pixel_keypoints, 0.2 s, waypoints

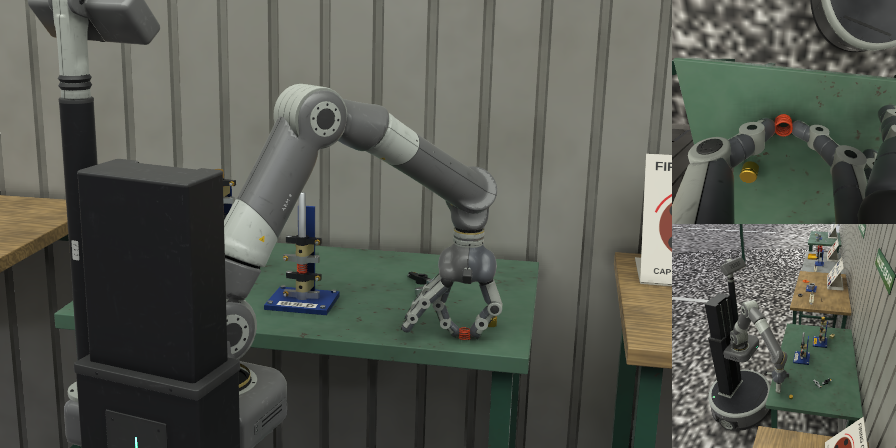R 258 206 1971, -1 96 27, -98 -6 18, 18, tips 0 -22 175, 30 113 166, 0 19 178, -30 113 166. Base. Camera 757, 1 -96 -27

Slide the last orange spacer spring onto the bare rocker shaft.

R620534499624619500612618499t500508497i500487508m500488496r500487508 B500500500
